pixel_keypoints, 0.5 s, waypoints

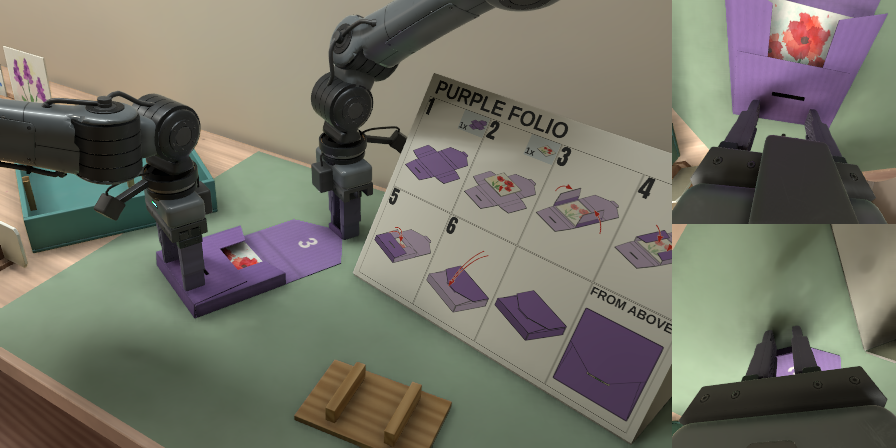R 14 1 1100, 3 83 56, 44 49 -75, 24. L -211 57 969, 0 84 54, 53 46 -71, 64. Base. Camera 1393, 0 -84 -54

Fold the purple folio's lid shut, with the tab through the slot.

R498382520496489498511500491 L336457503357591505336547501 B500500500
